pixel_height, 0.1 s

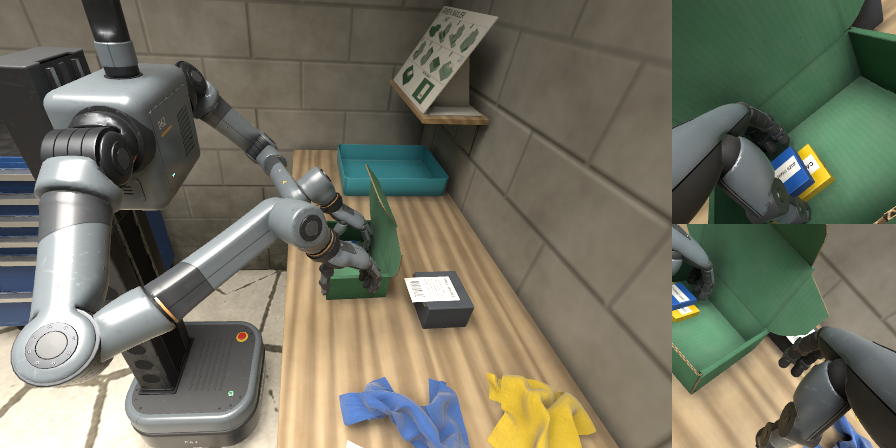R 47 518 492, 0 100 0, 93 0 36, 72, tips 17 2 124, 28 91 125, 6 91 125, -17 91 121. L 73 623 742, -1 100 -1, -100 -1 -6, 68, tips 16 -4 124, 27 -89 125, 6 -89 125, -16 -89 121. Base. Camera 662, 3 59 80, 100 -5 0

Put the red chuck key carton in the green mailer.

R345283144500500500501t500500500i500500500m500500500r500500500 L349235077500500500501t500500500i500499500m500500500r500500500 B500500500
